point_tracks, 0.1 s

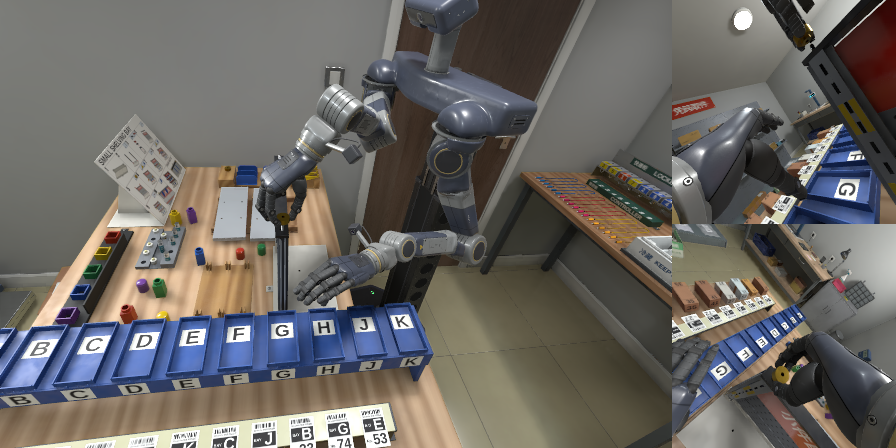R -107 -14 661, -12 79 61, -87 22 -45, 19, tips 15 28 124, 24 62 126, 6 63 125, -9 40 58, -20 38 56. L -47 152 680, -68 73 -2, 37 37 85, 96, tips 15 12 123, 21 -106 124, 4 -106 125, -13 -107 122, -28 -104 102. Base. Camera 1610, 10 -79 -61
0: (283.8, 163.1, 0.588)
1: (291.5, 214.1, 0.670)
2: (273.3, 218.2, 0.652)
3: (0.015, 0.028, 0.124)
4: (0.024, 0.062, 0.126)
5: (0.006, 0.063, 0.125)
6: (-0.009, 0.040, 0.058)
7: (-0.020, 0.038, 0.056)
10: (351.8, 253.8, 0.683)
11: (323.7, 300.4, 0.730)
12: (299.7, 290.3, 0.631)
13: (0.015, 0.012, 0.123)
14: (0.021, -0.106, 0.124)
15: (0.004, -0.106, 0.125)
16: (-0.013, -0.107, 0.122)
17: (-0.028, -0.104, 0.102)
base: (0.000, 0.000, 0.000)

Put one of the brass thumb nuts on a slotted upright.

0: (283.5, 162.7, 0.589)
1: (288.1, 214.5, 0.667)
2: (276.5, 217.0, 0.656)
3: (0.017, 0.049, 0.118)
4: (0.023, 0.053, 0.123)
5: (0.006, 0.054, 0.122)
6: (-0.010, 0.041, 0.057)
7: (-0.020, 0.039, 0.056)
10: (351.9, 253.9, 0.683)
11: (323.7, 300.5, 0.730)
12: (299.8, 290.3, 0.631)
